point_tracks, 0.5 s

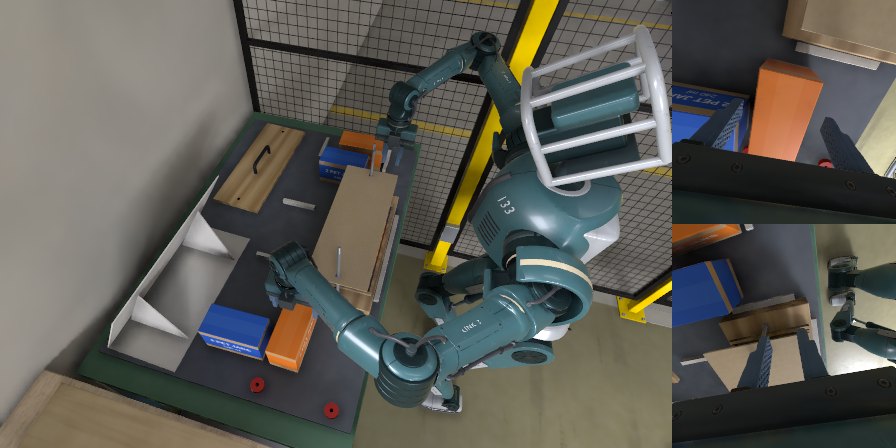R 165 -194 1152, -5 67 74, 96 24 -15, 30. L -96 197 914, -2 61 79, 96 24 -16, 90. Base. Camera 985, 1 -61 -79
0: (396.9, 124.1, 1.063)
1: (382.0, 156.6, 1.156)
2: (398.2, 160.2, 1.148)
10: (291.2, 281.3, 0.819)
11: (316.7, 312.4, 0.905)
12: (273.3, 299.5, 0.923)
base: (0.000, 0.000, 0.000)

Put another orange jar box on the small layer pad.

10: (292.6, 290.6, 0.853)
11: (317.1, 319.8, 0.939)
12: (275.2, 307.3, 0.957)
